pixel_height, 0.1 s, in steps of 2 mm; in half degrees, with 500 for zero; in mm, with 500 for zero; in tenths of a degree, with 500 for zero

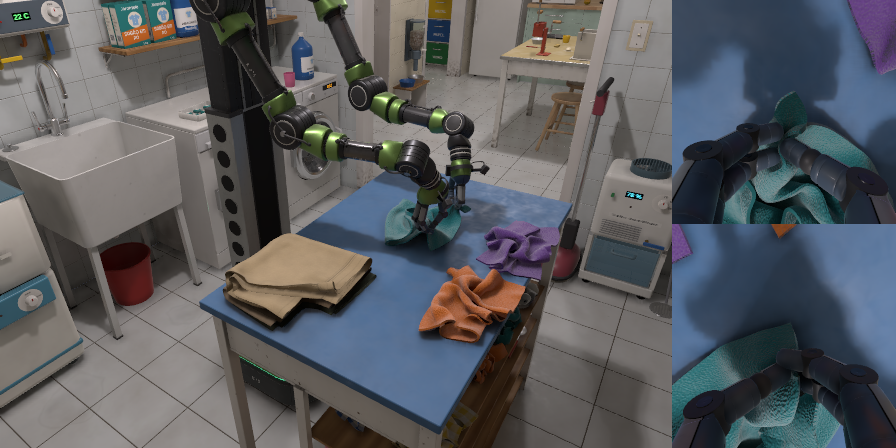R 239 711 1169, -1 100 -1, -90 -1 -43, 0, tips 0 -2 139, 12 2 141, -12 11 145. L 342 711 1301, 0 100 1, 0 1 -100, 0, tips 0 5 140, 12 -9 144, -12 -9 144. Base. Camera 1638, -2 51 86, 100 3 0

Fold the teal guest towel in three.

R429217480500500500500t500518489i500490494m500477488 L456194480500500500500t500481488i500518491m500518491 B500500500
